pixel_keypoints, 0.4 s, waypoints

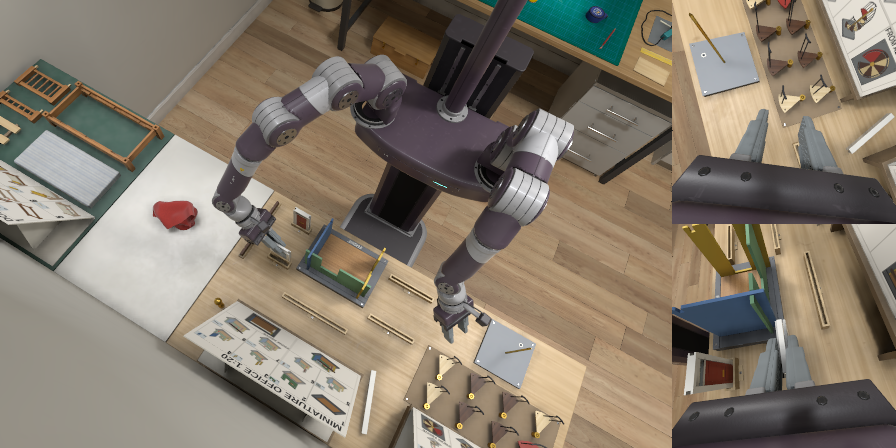R -170 66 1226, 53 61 59, -50 79 -37, 12. L 323 292 1120, 23 74 63, -83 49 -27, 39. Base. Camera 1329, 9 -37 -92

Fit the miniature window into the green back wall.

R427485436457521438453529441 L615618499610669499626651500 B500500500
